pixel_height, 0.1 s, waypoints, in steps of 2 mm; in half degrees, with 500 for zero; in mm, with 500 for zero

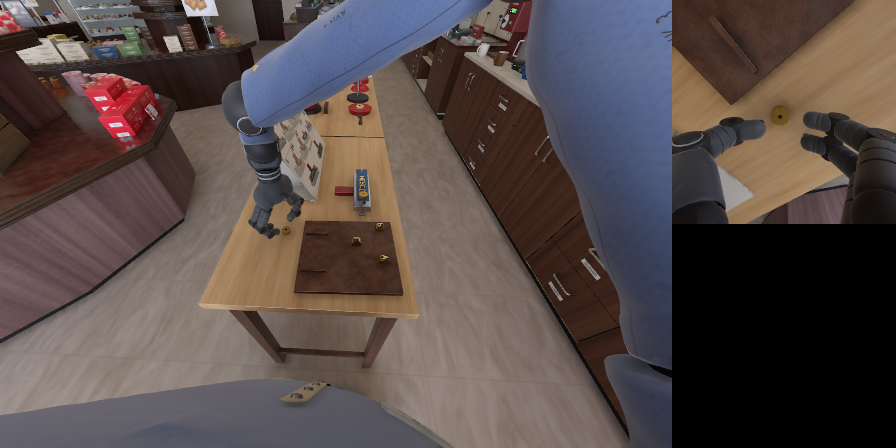R -165 511 463, 0 100 -1, -68 -1 -73, 42, tips 0 -33 158, 15 31 160, -15 32 160. Camera 1369, 0 74 68, 100 0 0

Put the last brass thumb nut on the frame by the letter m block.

R283225427500501500498t500501500i500499500m500500500
